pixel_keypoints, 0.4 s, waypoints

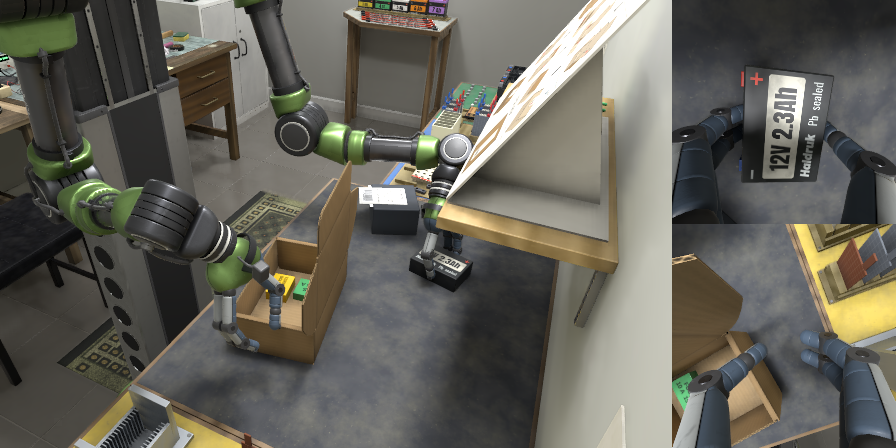R -115 163 745, 29 91 31, -65 42 -64, 36, tips 0 -27 145, 12 26 147, -12 26 146. L 228 86 1061, 9 92 37, -62 34 -70, 73, tips 0 45 145, 12 -45 147, -12 -46 146. Base. Camera 691, 3 -82 -57

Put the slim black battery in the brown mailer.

R397554500436643498411672502t500500500i500500500m500500500 L605464483596553488613532479t500473495i500522497m500522497 B500500500
